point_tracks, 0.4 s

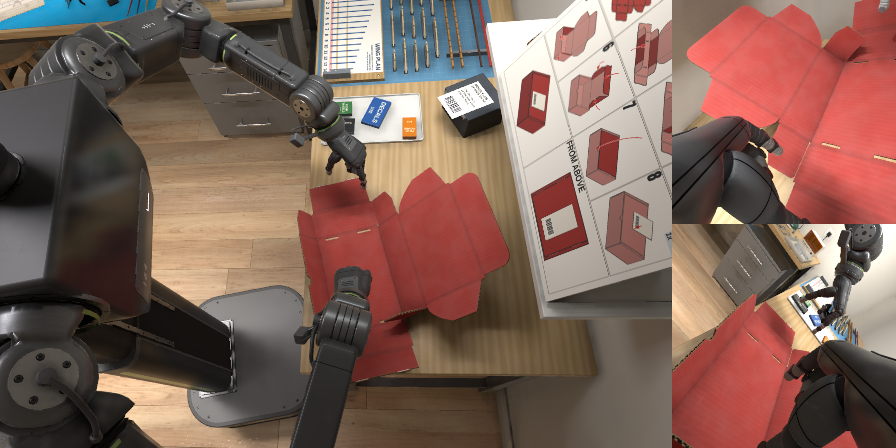R 32 134 800, 23 40 89, -8 -90 43, 51, tips 13 -5 104, 13 81 106, 5 36 63, -8 34 56, -18 33 50. L 24 -104 957, -5 57 82, -90 -38 21, 51, tips 13 4 104, 13 -82 105, 5 -37 62, -8 -33 56, -18 -33 51. Base. Camera 1723, -10 -43 -90
0: (337.4, 275.4, 0.694)
1: (353.6, 312.3, 0.785)
2: (349.8, 275.6, 0.815)
3: (0.013, -0.005, 0.104)
4: (0.013, 0.081, 0.106)
5: (0.005, 0.036, 0.063)
6: (-0.008, 0.034, 0.056)
7: (-0.018, 0.033, 0.050)
10: (350.0, 138.3, 0.858)
11: (331.7, 171.6, 0.964)
12: (360.0, 182.8, 0.949)
13: (0.013, 0.004, 0.104)
14: (0.013, -0.082, 0.105)
15: (0.005, -0.037, 0.062)
16: (-0.008, -0.033, 0.056)
17: (-0.018, -0.033, 0.051)
base: (0.000, 0.000, 0.000)

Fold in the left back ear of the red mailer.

0: (325.2, 273.1, 0.784)
1: (348.1, 302.6, 0.874)
2: (344.5, 273.9, 0.901)
3: (0.013, 0.002, 0.105)
4: (0.013, 0.077, 0.105)
5: (0.005, 0.036, 0.062)
10: (367.9, 135.1, 0.886)
11: (345.7, 173.7, 0.975)
12: (365.2, 180.2, 0.973)
13: (0.014, -0.015, 0.101)
14: (0.014, -0.063, 0.101)
15: (0.005, -0.037, 0.060)
16: (-0.008, -0.033, 0.054)
17: (-0.018, -0.033, 0.049)
